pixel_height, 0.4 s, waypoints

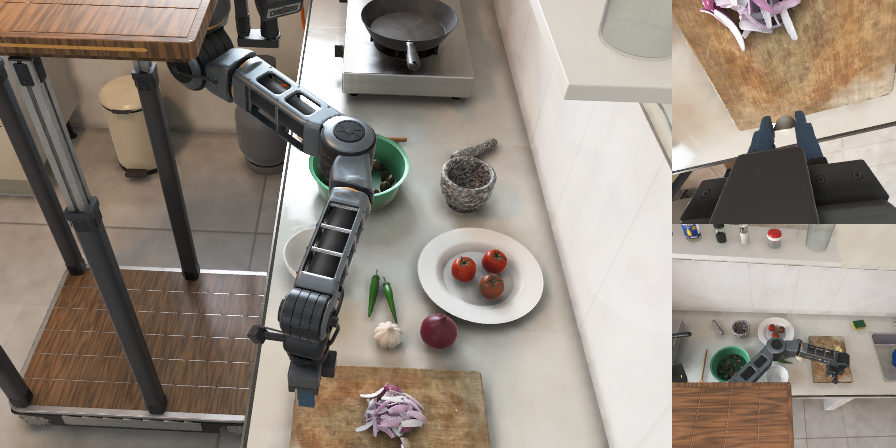R -35 1006 565, -1 100 0, -14 0 -99, 29. Camera 1091, 1 72 69, 100 -1 0

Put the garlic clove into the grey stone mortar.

R307371148500500500498
